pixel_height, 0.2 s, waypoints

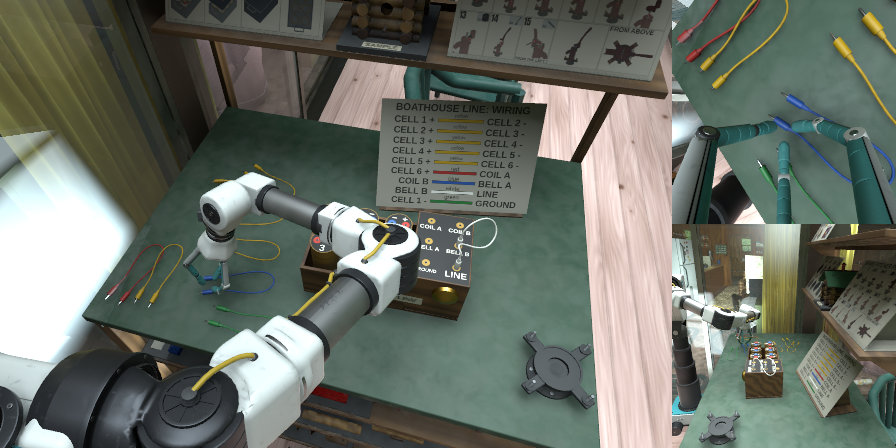R -339 945 573, -33 94 -4, 94 33 10, 22, tips 0 -17 199, 15 9 200, -15 9 200. Base. Camera 992, -3 78 62, 100 3 0

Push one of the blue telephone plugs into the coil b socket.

R208286027500498500501t500500500i500500500m499500500 B500500500
